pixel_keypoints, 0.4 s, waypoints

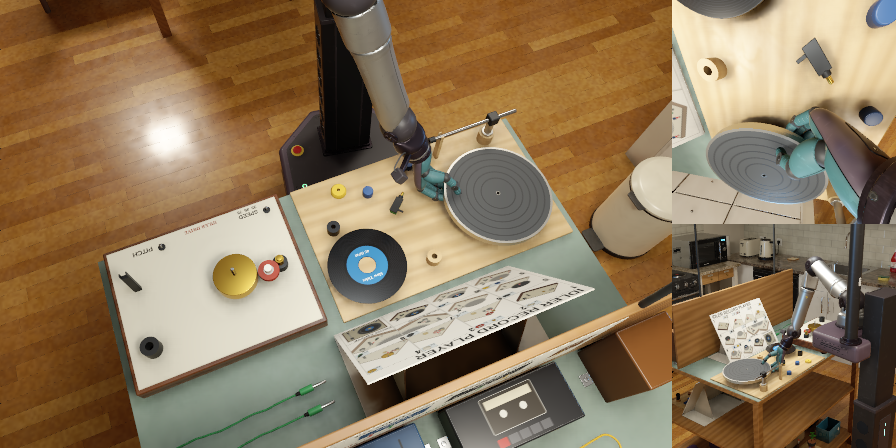R 275 -73 1254, 91 37 18, -32 38 87, 10, tips 17 42 119, 21 68 124, 4 68 124, -12 70 121, -28 80 109. Base. Camera 1161, 0 -42 -91

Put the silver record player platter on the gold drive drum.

R583422501636443489623460508t498475506i501502502m500502502r500499501l500492500 B500500500
